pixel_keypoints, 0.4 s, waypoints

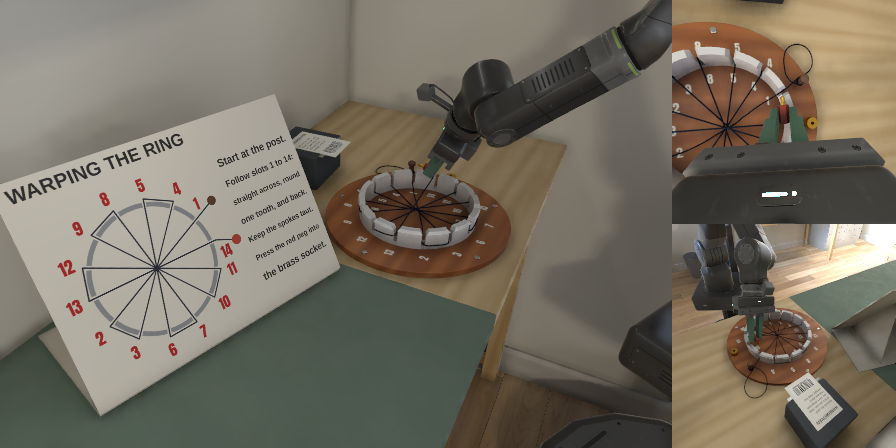R 187 -110 1108, -27 48 84, 46 -70 54, 15. Camera 598, 1 -83 -56

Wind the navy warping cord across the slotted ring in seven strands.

R626348515598409519602398512
